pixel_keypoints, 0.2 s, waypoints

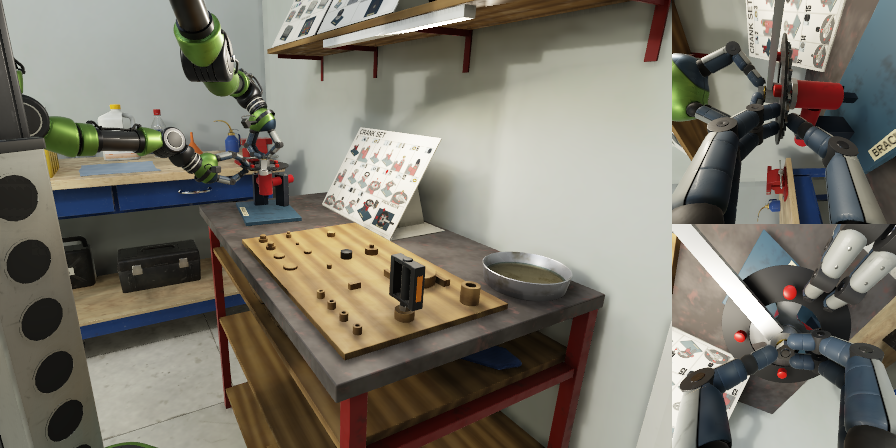R -225 -205 1302, 2 96 29, -91 -11 41, 10, tips 0 -15 129, 12 12 130, -12 12 130. L -287 -174 1282, 81 -9 58, -8 97 25, 4, tips 0 10 145, 12 -11 146, -12 -11 146. Base. Camera 1223, 1 -95 -30

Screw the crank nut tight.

R426342500434401500423400500t500498500i500502500m500502500 L369416500407419499407411501t500490496i500509496m500509496 B500500500
